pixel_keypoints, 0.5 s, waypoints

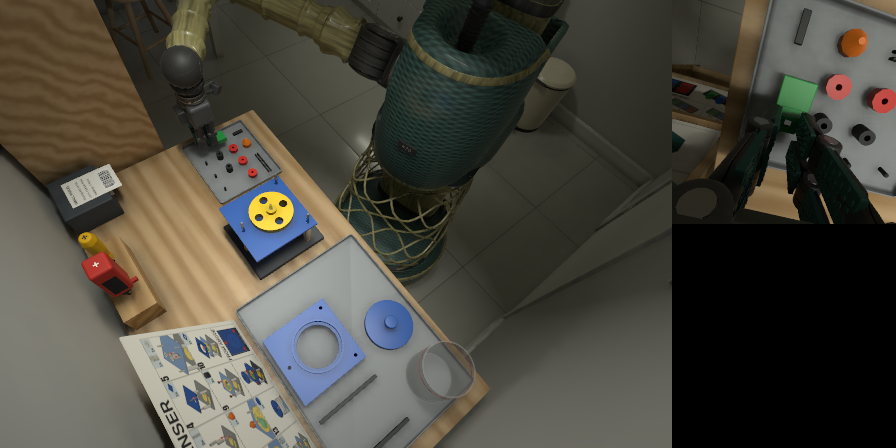R -350 -229 1023, -9 47 88, 60 73 -33, 17. Camera 879, 9 -47 -88

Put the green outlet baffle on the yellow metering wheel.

R383341337389389355395401357
